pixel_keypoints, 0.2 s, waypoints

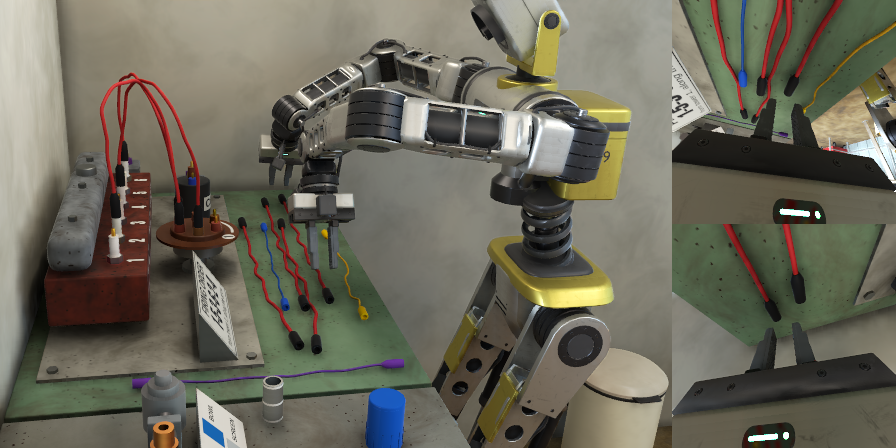R -135 -106 1816, -16 65 74, -98 -5 -18, 23. L -21 68 1352, 6 99 -14, 96 -1 29, 23. Base. Camera 608, 4 -93 -35

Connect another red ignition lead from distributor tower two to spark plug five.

R451386503455437506437437506 L485471504503569499480571501 B500500500
